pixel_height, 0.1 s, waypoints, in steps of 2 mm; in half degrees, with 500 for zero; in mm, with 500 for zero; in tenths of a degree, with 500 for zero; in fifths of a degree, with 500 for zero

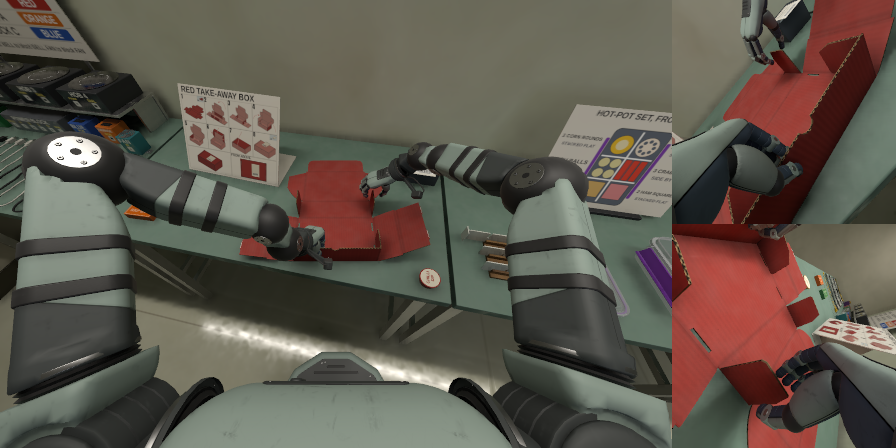R 125 539 512, 1 97 24, -100 1 4, 35, tips 13 16 105, 17 63 105, 3 63 105, -10 64 102. L -47 553 307, 8 100 -5, -28 -3 -96, 0, tips 15 -34 103, 18 -44 105, 3 -41 102, -10 -37 101. Base. Head 0 54. Camera 1431, 0 81 59, 100 0 0

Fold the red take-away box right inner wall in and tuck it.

R373195443501500501495t500503500i500497500m500496500r500496500 L318252435499500501500t503467478i498524487m501506497r501503498 B500500500 E499500
